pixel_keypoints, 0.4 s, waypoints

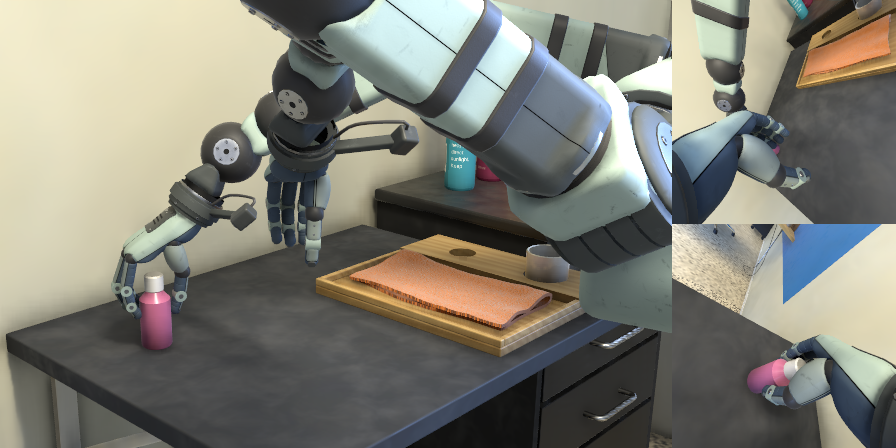R -212 96 1128, -1 96 29, -96 7 -27, 30, tips 12 17 105, 18 60 105, 3 59 105, -11 54 102. L -31 20 963, -1 96 29, 23 28 -93, 51, tips 13 -8 105, 18 -71 105, 3 -71 105, -10 -71 102. Base. Camera 467, 0 -96 -29

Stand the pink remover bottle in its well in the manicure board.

R330411499349558498321562501t501511498i500492498m501497499r500500500 L468352500477546498462512502t500500500i500500500m500500500r500500500 B500500500
